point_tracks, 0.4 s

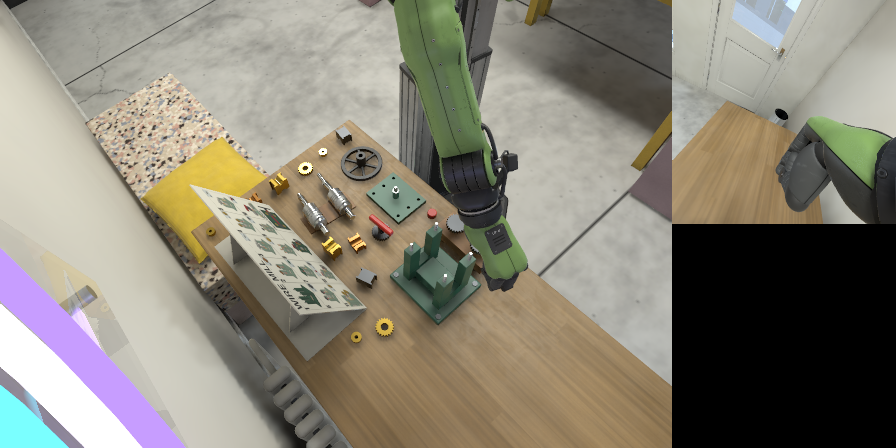R 280 86 780, 13 49 86, 44 75 -49, 0, tips 21 45 80, 18 49 125, 6 44 74, -10 40 66. Base. Camera 1071, -11 -49 -86
0: (510.0, 240.9, 0.676)
1: (492.2, 267.7, 0.785)
2: (499.2, 276.9, 0.775)
3: (0.021, 0.045, 0.080)
4: (0.018, 0.049, 0.125)
5: (0.006, 0.044, 0.074)
6: (-0.010, 0.040, 0.066)
base: (0.000, 0.000, 0.000)

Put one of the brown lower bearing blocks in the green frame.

0: (447.0, 239.3, 0.747)
1: (444.9, 264.6, 0.853)
2: (448.9, 273.7, 0.842)
3: (0.022, 0.045, 0.080)
5: (0.006, 0.044, 0.075)
